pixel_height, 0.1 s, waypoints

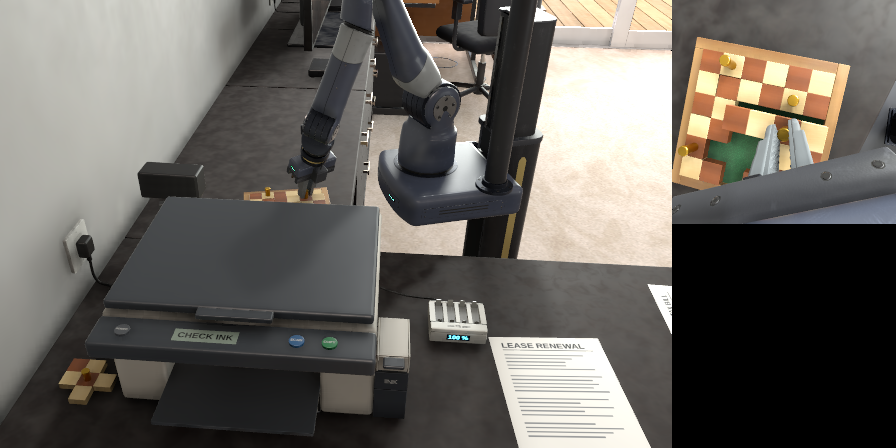R -74 785 1362, -19 94 29, 81 -2 58, 13. Base. Camera 855, 0 54 84, 100 0 0

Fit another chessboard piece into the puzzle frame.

R304191067499499501487 B500500500
